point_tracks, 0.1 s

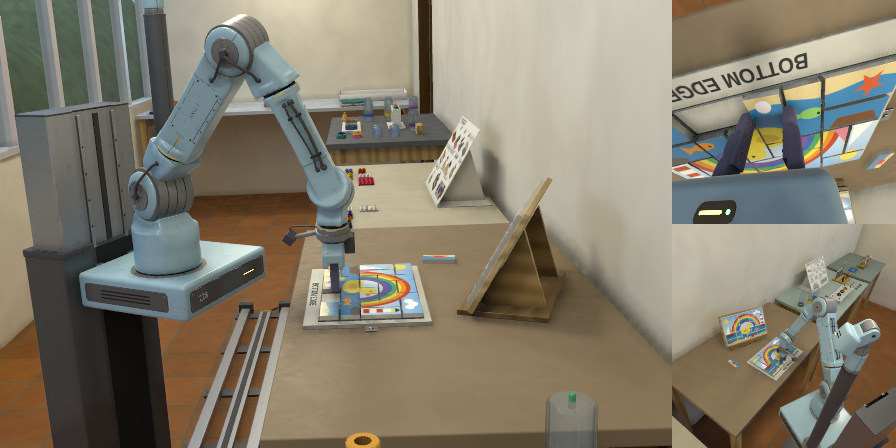R -2 111 1592, 4 93 36, 1 -36 93, 34. Base. Camera 532, -4 -97 -25
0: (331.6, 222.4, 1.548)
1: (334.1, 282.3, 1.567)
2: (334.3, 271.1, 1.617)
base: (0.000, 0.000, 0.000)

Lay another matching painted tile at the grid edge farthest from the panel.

0: (331.8, 223.0, 1.547)
1: (334.3, 284.0, 1.561)
2: (334.6, 270.7, 1.621)
